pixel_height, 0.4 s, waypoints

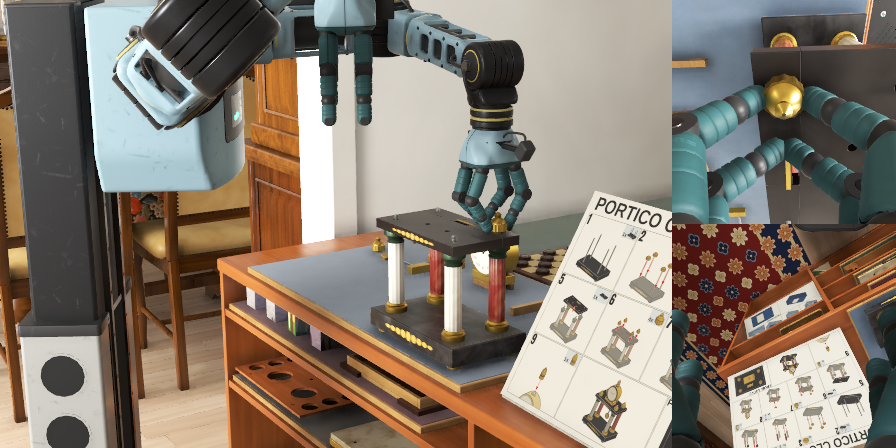R 8 179 1231, 0 100 0, 1 0 100, 112, tips 19 -66 131, 19 66 131, -19 66 131, -19 -66 131. L 211 396 1549, 0 100 0, -89 0 -45, 17, tips 18 17 130, 19 -17 131, -19 -5 126, -19 5 127. Base. Camera 603, -1 25 97, 100 2 0

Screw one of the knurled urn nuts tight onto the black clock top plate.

R346103424500500500500i500500500m500500500 L502218207500613500485t500481491i500530484m500517490r500484491 B500500499
